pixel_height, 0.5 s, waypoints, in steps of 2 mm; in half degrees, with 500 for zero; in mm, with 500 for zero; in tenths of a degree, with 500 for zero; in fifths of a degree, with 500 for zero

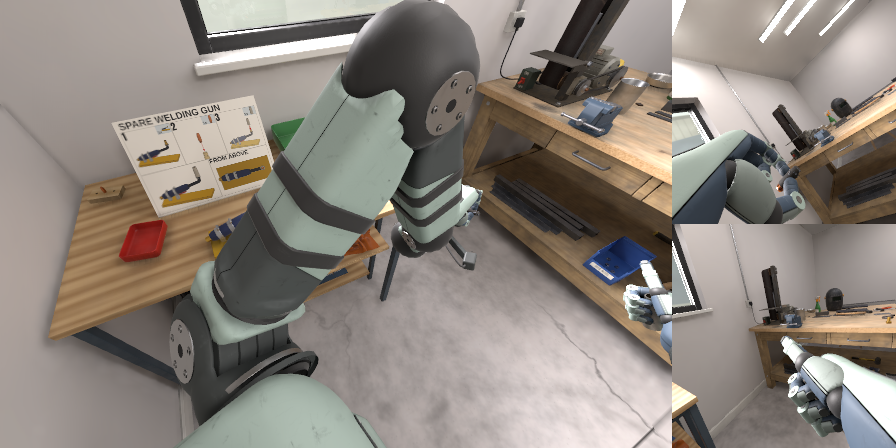R 459 418 214, -46 50 73, 82 -7 57, 0, tips 55 80 67, 19 34 50, 5 31 48, -10 29 45. L 283 397 386, 63 70 35, -42 68 -60, 0, tips 15 -29 90, 16 -46 92, 5 -38 53, -9 -36 47. Base. Head 52 49. Camera 1488, -1 75 66, 100 1 0

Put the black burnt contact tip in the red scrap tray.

R600287535499500500500t499500500i500504498m500505497r500502497 L468208545500500500501t500493497i502505497r500500500 B482626630 E500500
